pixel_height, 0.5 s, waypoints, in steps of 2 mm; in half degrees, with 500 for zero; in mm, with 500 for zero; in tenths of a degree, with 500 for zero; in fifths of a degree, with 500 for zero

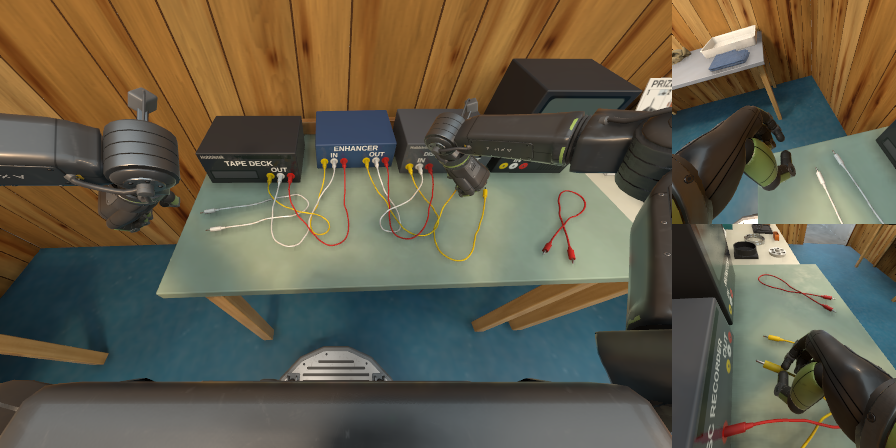R 343 457 473, 12 89 45, 86 14 -50, 0, tips 18 36 106, 19 53 108, 7 44 65, -10 42 58, -22 41 52. L -338 344 289, -7 92 39, 98 0 19, 7, tips 17 -31 106, 18 -63 108, 6 -44 74, -10 -40 66, -22 -39 60. Base. Head 0 54. Camera 1324, 0 81 59, 100 0 0

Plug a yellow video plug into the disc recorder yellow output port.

R462180433508455510500t501504498i501496498m500500500r500500500l500500500 L159206490500500500499t500499500i500500499m500500500r500500500l500500500 B500500500 E499500
